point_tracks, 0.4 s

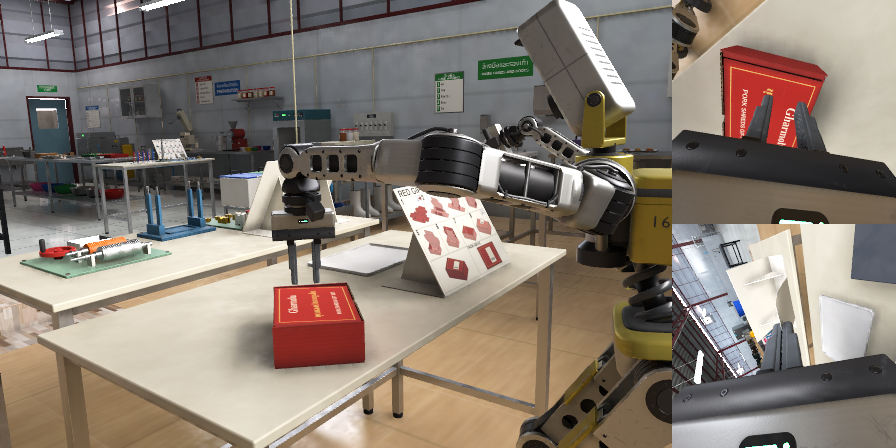R 446 -225 1809, -73 36 59, 37 92 -10, 0. L -56 96 1002, 4 98 18, -99 5 -9, 28. Base. Camera 432, -3 -98 -18
0: (503.4, 138.4, 1.739)
1: (469.2, 152.0, 1.810)
2: (471.6, 157.5, 1.808)
10: (301.3, 210.6, 0.981)
11: (291.2, 276.3, 1.000)
12: (317.5, 274.7, 1.004)
base: (0.000, 0.000, 0.000)

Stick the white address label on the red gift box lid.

0: (490.6, 129.4, 1.650)
1: (454.2, 144.5, 1.714)
2: (456.9, 150.3, 1.713)
10: (301.2, 210.7, 0.981)
11: (291.1, 276.5, 1.000)
12: (317.4, 274.9, 1.004)
